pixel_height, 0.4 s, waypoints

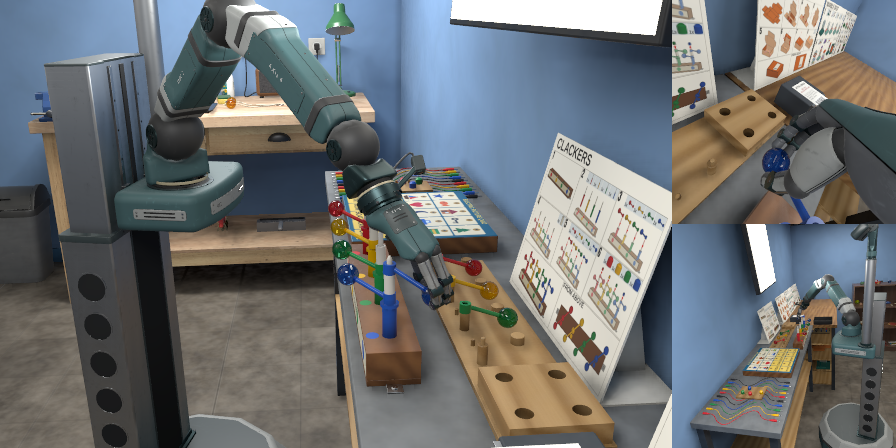R 127 398 868, 29 95 10, 30 1 -96, 28, tips 15 23 125, 24 66 125, 6 66 125. Base. Camera 541, -1 32 95, 100 2 0

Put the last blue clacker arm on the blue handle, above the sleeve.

R432292142500500500499t500499500i500501500m500501500 B500500500
